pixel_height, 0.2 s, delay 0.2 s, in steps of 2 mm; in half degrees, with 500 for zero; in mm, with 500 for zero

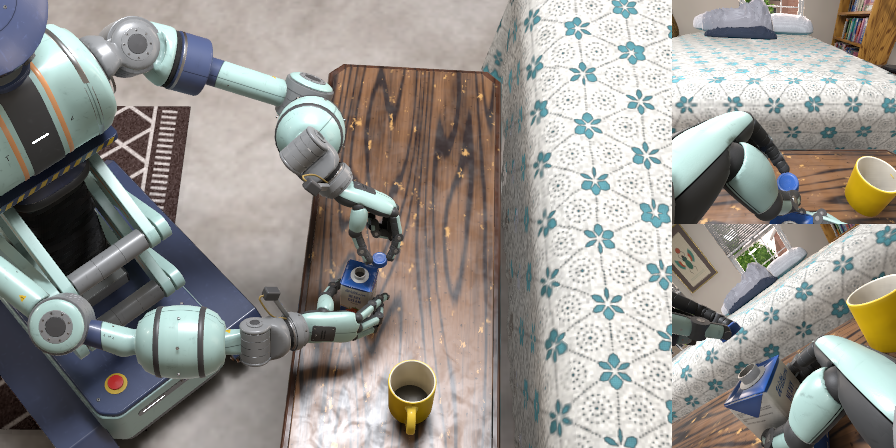R 5 1547 892, 38 37 85, 91 1 -41, 60, tips 16 12 124, 21 95 127, 4 79 125, -12 85 122. L 43 1442 903, 9 81 -57, -99 1 -14, 12, tips 15 -27 124, 16 -63 125, 6 -45 63, -10 -42 56. Camera 2126, -2 83 56, 100 2 0

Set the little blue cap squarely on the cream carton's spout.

R357291289500500500477t500523497i500489501m501485497r500496500 L350250332500471501488t501484496i502515495m500500500r500500500
